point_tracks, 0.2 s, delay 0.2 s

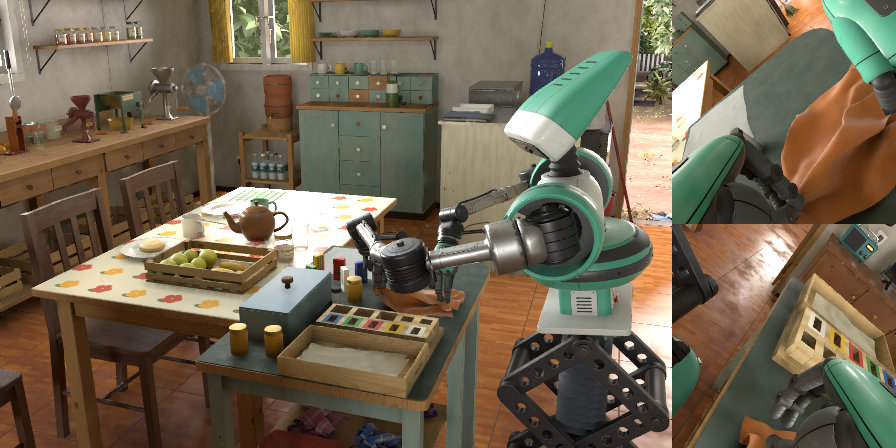R 294 192 1873, 2 95 30, -42 28 -86, 13, tips 15 33 124, 24 61 125, 7 61 126, -10 40 66, -22 39 59. L 121 163 1907, 3 96 29, -35 29 -89, 0, tips 14 -40 122, 24 -44 123, 5 -52 124, -10 -43 56, -22 -42 51. Base. Camera 1594, -2 -96 -29
0: (446.4, 252.5, 1.837)
1: (446.8, 292.6, 1.887)
2: (443.2, 297.1, 1.859)
3: (0.015, 0.033, 0.124)
4: (0.024, 0.061, 0.125)
5: (0.007, 0.061, 0.126)
6: (-0.010, 0.040, 0.066)
7: (-0.022, 0.039, 0.059)
10: (378.8, 241.0, 1.872)
11: (378.3, 284.1, 1.899)
12: (380.5, 281.5, 1.916)
13: (0.014, -0.040, 0.122)
14: (0.024, -0.044, 0.123)
15: (0.005, -0.052, 0.124)
16: (-0.010, -0.043, 0.056)
17: (-0.022, -0.042, 0.051)
base: (0.000, 0.000, 0.000)

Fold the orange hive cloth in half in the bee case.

0: (447.1, 260.0, 1.855)
1: (449.2, 298.4, 1.912)
2: (442.2, 305.3, 1.870)
3: (0.015, 0.024, 0.124)
4: (0.024, 0.070, 0.125)
5: (0.007, 0.070, 0.126)
6: (-0.010, 0.040, 0.065)
7: (-0.022, 0.039, 0.060)
10: (378.8, 241.0, 1.872)
11: (378.3, 284.2, 1.899)
12: (380.5, 281.5, 1.916)
13: (0.017, -0.056, 0.116)
14: (0.020, -0.037, 0.120)
15: (0.005, -0.043, 0.120)
